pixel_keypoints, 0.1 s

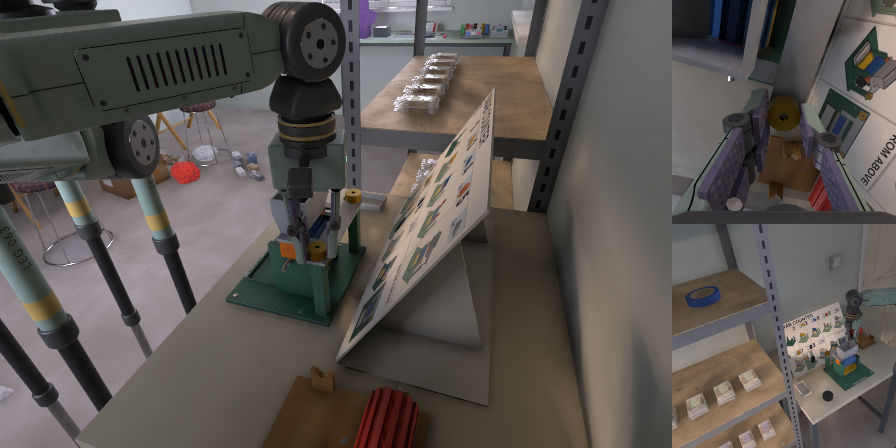R -25 26 509, 4 84 54, 100 0 -8, 25. Base. Camera 435, -5 -84 -54

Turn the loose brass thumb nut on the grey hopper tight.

R474403501460527501501528500 B500500500
